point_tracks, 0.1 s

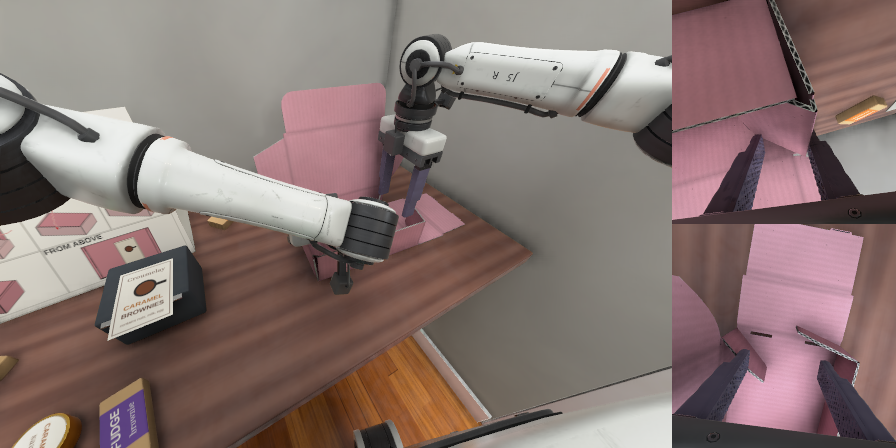R 136 -56 514, 1 73 69, 43 62 -66, 81. L -69 -15 488, -40 -9 91, -91 18 -38, 47. Base. Head -13 43. Camera 388, 0 -73 -68
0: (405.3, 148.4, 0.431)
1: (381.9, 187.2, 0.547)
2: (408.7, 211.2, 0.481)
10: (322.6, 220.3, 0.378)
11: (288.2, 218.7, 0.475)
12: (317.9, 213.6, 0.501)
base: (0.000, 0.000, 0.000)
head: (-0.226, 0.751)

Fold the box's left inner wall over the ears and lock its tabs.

0: (402.5, 153.1, 0.441)
1: (380.6, 192.4, 0.554)
2: (407.7, 214.8, 0.485)
10: (323.5, 224.5, 0.394)
11: (290.2, 223.6, 0.490)
12: (316.4, 219.3, 0.515)
